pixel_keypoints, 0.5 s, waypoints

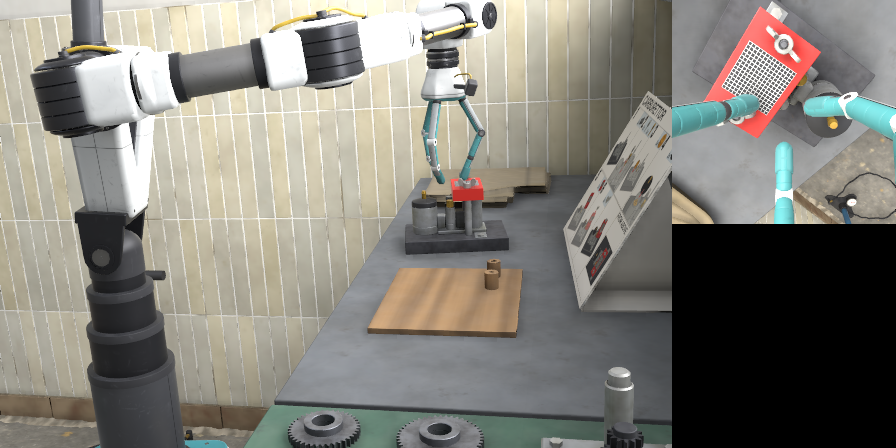R 211 -93 1565, 7 96 26, -100 7 3, 41, tips 0 -30 200, 22 13 199, -22 13 199. Base. Camera 468, -7 -96 -26

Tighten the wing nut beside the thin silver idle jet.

R606329515622420516594423513t500507498i499500500m499501500 B500500500
